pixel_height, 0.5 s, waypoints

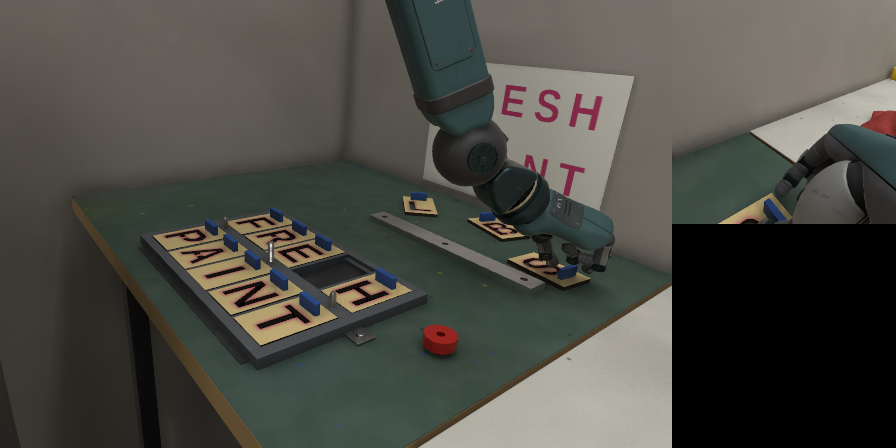R 317 256 571, 32 81 50, 88 -6 -46, 14, tips 15 26 124, 15 68 125, 6 43 74. Base. Camera 285, 2 36 93, 100 -5 0

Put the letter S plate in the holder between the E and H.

R569266022500500500497t500503500i500496500m500500500 B500500500
